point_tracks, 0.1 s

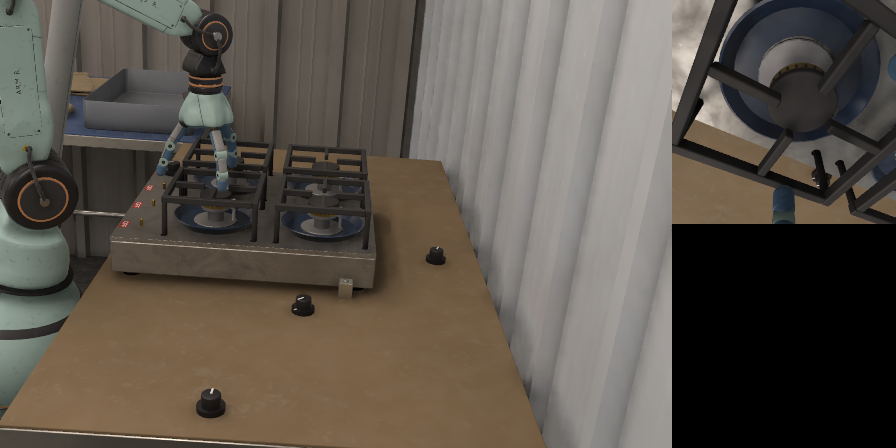R -238 -97 1487, -5 93 38, 100 5 1, 139, tips 0 -83 147, 64 38 146, -65 37 146. Base. Camera 659, 7 -93 -37
0: (205.1, 106.0, 1.442)
1: (162.1, 167.7, 1.486)
2: (248.8, 172.4, 1.488)
3: (0.000, -0.083, 0.147)
4: (0.064, 0.038, 0.146)
5: (-0.065, 0.037, 0.146)
base: (0.000, 0.000, 0.000)

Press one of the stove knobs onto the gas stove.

0: (205.3, 106.0, 1.442)
1: (162.1, 167.6, 1.486)
2: (248.9, 172.5, 1.488)
3: (0.000, -0.085, 0.145)
